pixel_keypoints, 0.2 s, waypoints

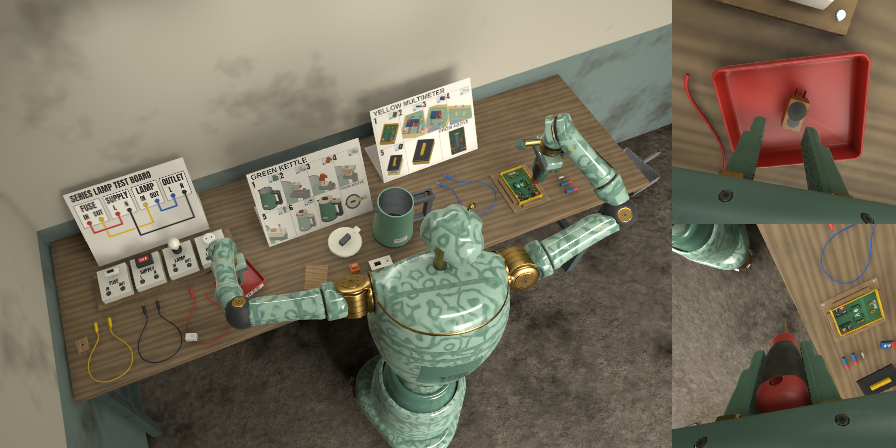R 620 -155 1762, 3 52 85, -14 -84 52, 32. L -353 193 2003, 4 52 85, 93 -34 16, 36. Base. Camera 1862, -3 -52 -85

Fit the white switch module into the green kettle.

R711386500701427505699419495 L381571484395588487381601483 B500500500
